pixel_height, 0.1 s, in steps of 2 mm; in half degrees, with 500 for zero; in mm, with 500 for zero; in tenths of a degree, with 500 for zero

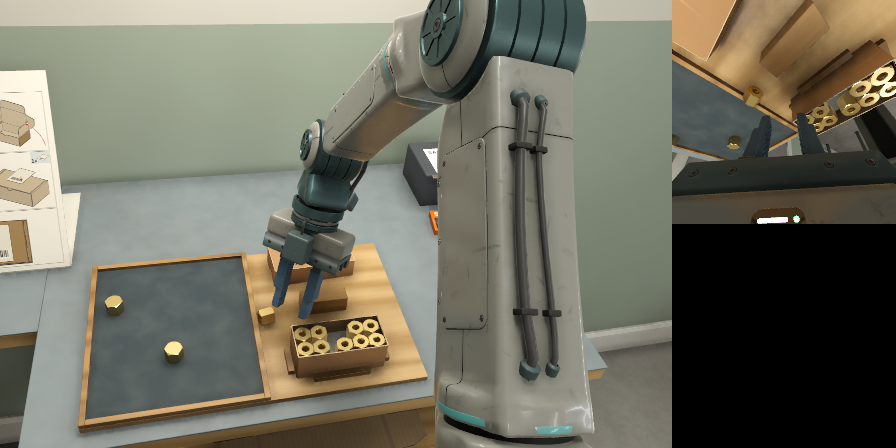R -6 632 567, -18 92 -35, 89 0 -46, 31. Base. Camera 1509, 6 65 76, 100 -9 0

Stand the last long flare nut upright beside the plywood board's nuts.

R287299438492517505500 B500500500
